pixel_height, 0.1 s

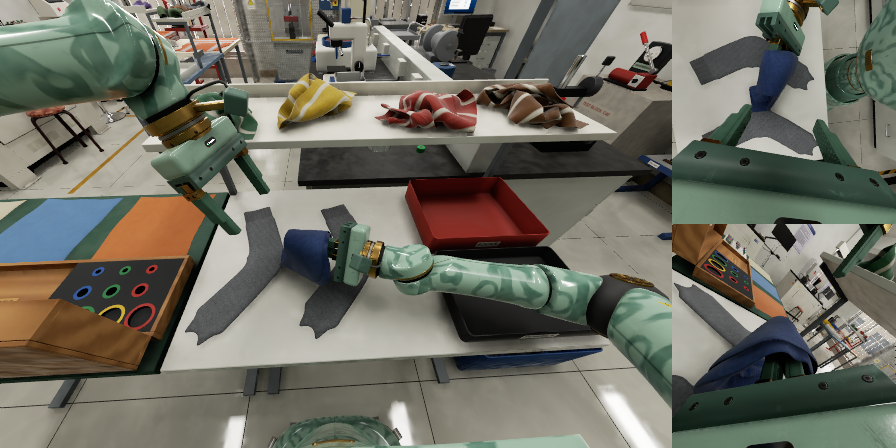R -58 368 283, -93 10 36, 13 -83 55, 5. L -144 250 266, 36 93 -10, -26 0 -97, 86. Base. Head -3 48. Camera 504, 0 74 67, 100 0 0

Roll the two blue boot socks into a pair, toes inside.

R305241131497507497495 L246205253 B500500500 E499500
